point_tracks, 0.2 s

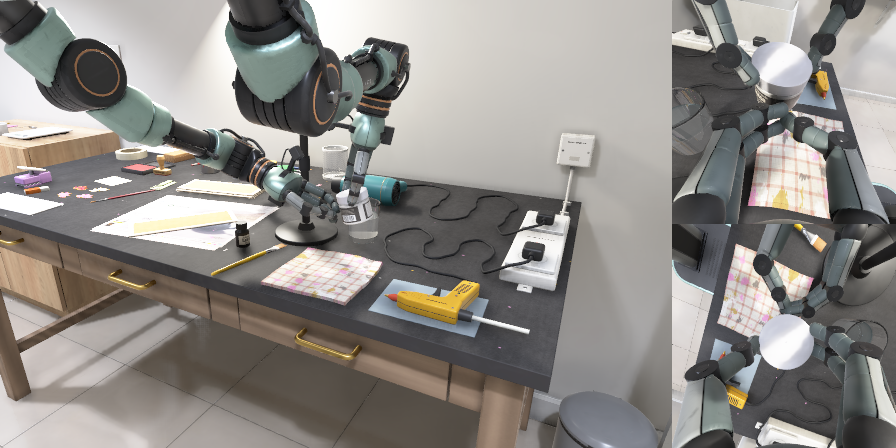R 31 -58 866, -21 91 35, 4 -35 94, 49, tips 0 -32 144, 12 35 148, -12 34 146. L -7 -19 891, 84 50 -21, -38 26 -89, 0, tips 0 5 141, 12 -4 141, -12 -5 143. Camera 406, 0 -93 -36
0: (366.8, 128.0, 0.824)
1: (351.7, 197.2, 0.833)
2: (351.9, 186.5, 0.898)
3: (0.000, -0.032, 0.144)
4: (0.012, 0.035, 0.148)
5: (-0.012, 0.034, 0.146)
10: (280.2, 183.1, 0.916)
11: (329.4, 214.4, 0.882)
12: (333.5, 211.9, 0.899)
13: (0.000, 0.005, 0.141)
14: (0.012, -0.004, 0.141)
15: (-0.012, -0.005, 0.143)

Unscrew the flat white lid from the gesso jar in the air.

0: (365.6, 128.2, 0.824)
1: (350.0, 195.9, 0.841)
2: (350.3, 187.5, 0.892)
3: (0.000, -0.003, 0.134)
4: (0.012, 0.008, 0.140)
5: (-0.012, 0.009, 0.140)
10: (281.5, 182.4, 0.915)
11: (330.9, 213.6, 0.880)
12: (334.9, 211.1, 0.898)
13: (0.000, 0.009, 0.144)
14: (0.012, -0.009, 0.145)
15: (-0.012, -0.008, 0.145)
